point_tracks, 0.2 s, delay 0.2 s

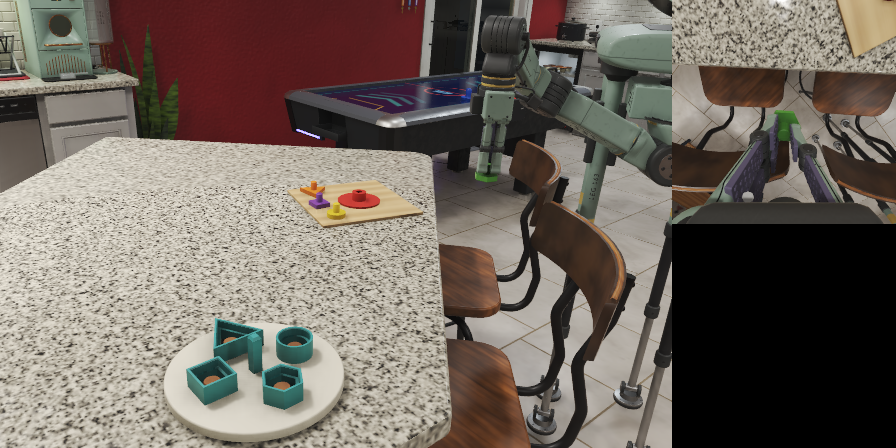R 308 -124 1173, -2 92 38, 9 -38 92, 14. Base. Camera 514, 2 -92 -38
0: (494.7, 102.0, 1.128)
1: (488.6, 164.0, 1.158)
2: (486.0, 159.3, 1.189)
base: (0.000, 0.000, 0.000)

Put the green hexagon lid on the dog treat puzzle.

0: (494.3, 101.9, 1.128)
1: (488.0, 163.5, 1.161)
2: (485.9, 159.6, 1.187)
base: (0.100, 0.057, -0.087)
